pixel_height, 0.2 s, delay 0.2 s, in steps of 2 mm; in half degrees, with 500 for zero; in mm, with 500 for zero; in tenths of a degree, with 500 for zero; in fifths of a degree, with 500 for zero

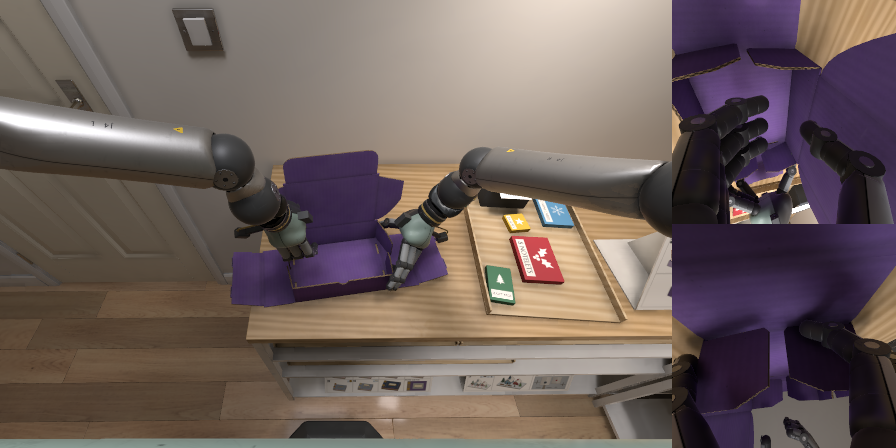R 116 675 415, -57 80 -18, 20 -8 -98, 126, tips 0 -89 136, 23 23 145, 0 85 139, -23 92 135. L -73 586 409, 21 91 35, -12 -33 94, 30, tips 0 24 145, 23 -23 146, 0 -23 147, -23 -23 146. Base. Head 0 53. Camera 1506, 0 80 60, 100 0 0

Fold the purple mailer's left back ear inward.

R383257410502500501500t500503502i500491502m500500501r500498502 L293238457496499501500t500500500i500500500m500500500r500500500 B500500500 E501500
